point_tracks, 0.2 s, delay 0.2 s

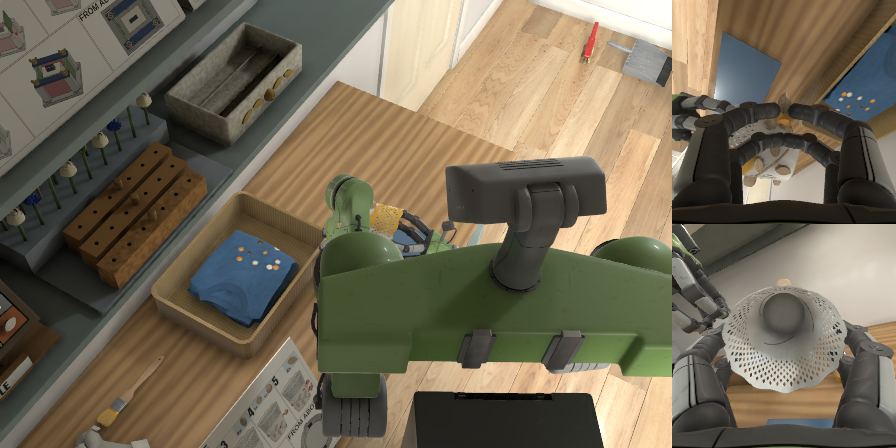R 125 20 1783, -93 -36 7, 27 -54 79, 112, tips 18 -64 147, 18 64 147, -18 64 147, -18 -62 147. L 25 57 1697, -1 44 90, -100 -4 2, 7, tips 18 12 131, 18 -12 131, -18 -5 130, -18 6 130. Base. Camera 1606, 3 -62 -78
0: (435.0, 249.8, 1.774)
1: (381.4, 247.0, 1.730)
2: (393.5, 216.4, 1.835)
3: (0.018, -0.064, 0.147)
4: (0.018, 0.064, 0.147)
5: (-0.018, 0.064, 0.147)
6: (-0.018, -0.062, 0.147)
10: (347.1, 225.0, 1.589)
11: (340.0, 247.9, 1.697)
12: (352.0, 248.4, 1.697)
13: (0.018, 0.012, 0.131)
14: (0.018, -0.012, 0.131)
15: (-0.018, -0.005, 0.130)
16: (-0.018, 0.006, 0.130)
base: (0.000, 0.000, 0.000)

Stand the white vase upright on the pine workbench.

0: (435.0, 249.7, 1.775)
1: (382.2, 245.0, 1.736)
2: (392.9, 217.9, 1.829)
3: (0.017, -0.038, 0.150)
4: (0.019, 0.022, 0.148)
5: (-0.017, 0.021, 0.148)
6: (-0.017, -0.026, 0.148)
10: (349.3, 188.3, 1.586)
11: (334.6, 215.4, 1.688)
12: (341.9, 211.7, 1.695)
13: (0.018, 0.003, 0.126)
14: (0.018, 0.001, 0.123)
15: (-0.018, 0.005, 0.124)
16: (-0.018, -0.004, 0.123)
